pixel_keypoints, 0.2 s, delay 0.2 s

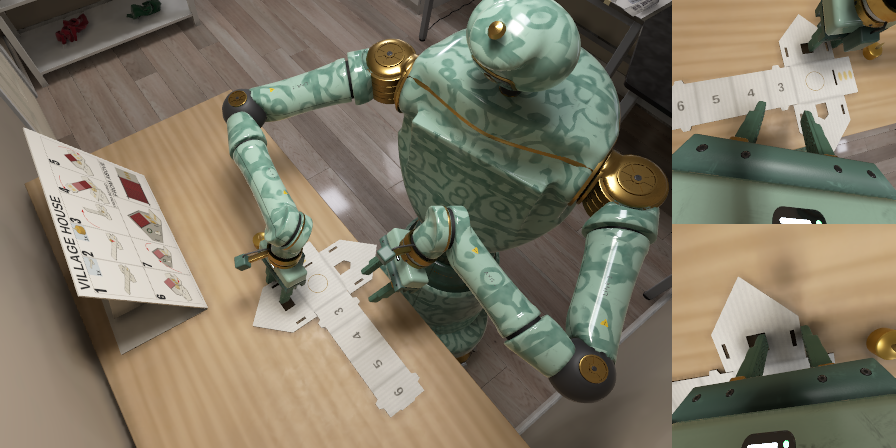R -127 140 985, -19 63 76, -58 -69 43, 47. L 72 119 896, -55 53 64, -21 -83 51, 50. Base. Camera 931, 0 -52 -85

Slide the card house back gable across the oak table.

R433564484435626486421595484 L574543500
